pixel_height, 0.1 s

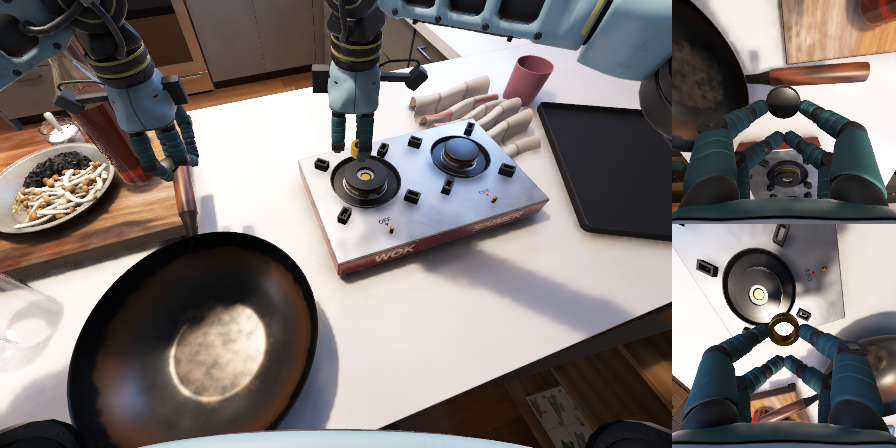R 20 325 377, -2 100 1, 0 1 -100, 26, tips 19 -21 131, 19 22 131, -19 6 126, -19 -6 126. L -234 325 343, 2 100 1, -22 -1 98, 29, tips 19 22 130, 19 -23 131, -19 -6 126, -19 7 127. Base. Head 0 55. Camera 523, 0 82 57, 100 0 0

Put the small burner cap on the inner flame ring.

R348144198500500500485t500513496i500479492m500495498r500504498 L179159198500500500485t500489497i500518495m500502499r500498499 B511470495
